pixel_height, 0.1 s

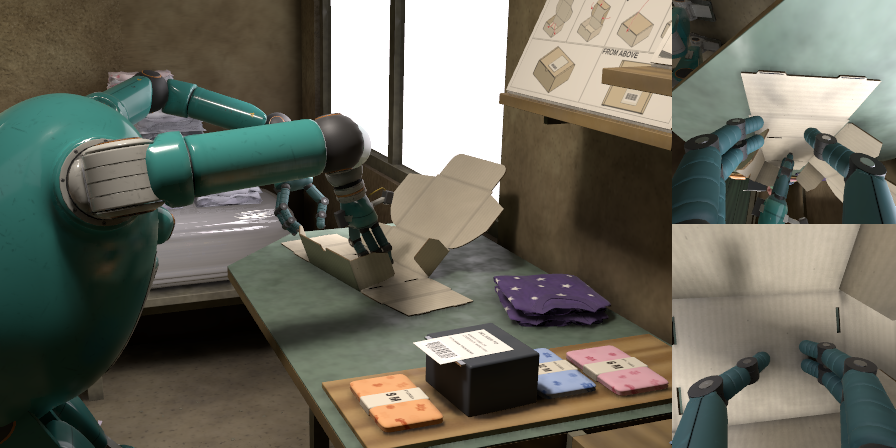R 74 550 1638, 30 95 7, 48 -8 -88, 32, tips 0 -24 145, 12 25 147, -12 26 147. L -63 521 1828, 30 81 -50, 86 -1 50, 44, tips 0 31 145, 12 -30 147, -12 -30 147. Base. Camera 571, 0 27 96, 100 0 0

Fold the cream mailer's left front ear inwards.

R374268012498500500503t500496502i500500500m500498500 L307228044500500500501t500500500i500499499m500500501 B500500500
